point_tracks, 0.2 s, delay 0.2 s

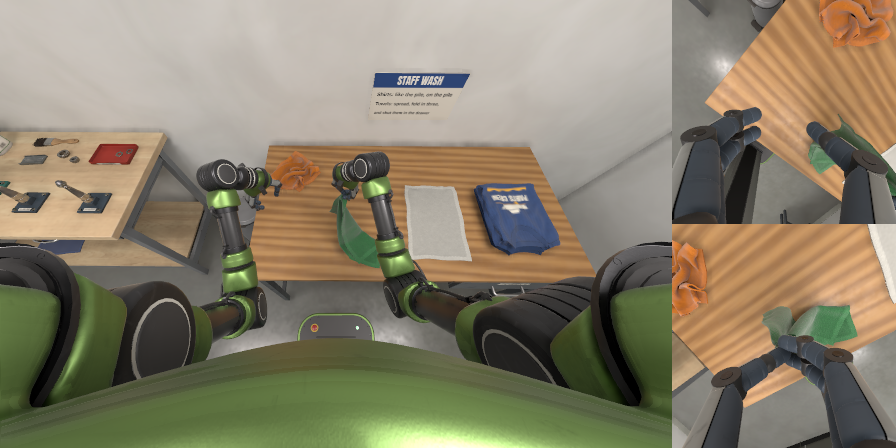R 31 -112 814, 0 32 95, 87 47 -16, 0, tips 0 -2 140, 12 2 143, -12 7 146. L -238 -88 784, 0 32 95, 79 -58 20, 49, tips 0 34 145, 12 -33 147, -12 -33 147. Base. Head 0 63. Camera 1803, 0 -45 -89
0: (344.9, 174.7, 0.700)
1: (341.1, 190.9, 0.816)
2: (345.9, 193.4, 0.812)
3: (0.000, -0.002, 0.140)
4: (0.012, 0.002, 0.143)
5: (-0.012, 0.007, 0.146)
10: (255.5, 180.7, 0.671)
11: (275.3, 192.4, 0.791)
12: (258.5, 203.5, 0.777)
13: (0.000, 0.034, 0.145)
14: (0.012, -0.033, 0.147)
15: (-0.012, -0.033, 0.147)
base: (0.000, 0.000, 0.000)
head: (-0.002, 1.099)

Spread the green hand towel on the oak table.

0: (345.0, 174.7, 0.701)
1: (341.1, 190.9, 0.816)
2: (345.9, 193.3, 0.812)
3: (0.000, 0.011, 0.133)
4: (0.012, -0.009, 0.137)
5: (-0.012, -0.009, 0.137)
10: (255.6, 180.7, 0.671)
11: (275.4, 192.3, 0.791)
12: (258.5, 203.5, 0.777)
base: (0.049, 0.051, 0.000)
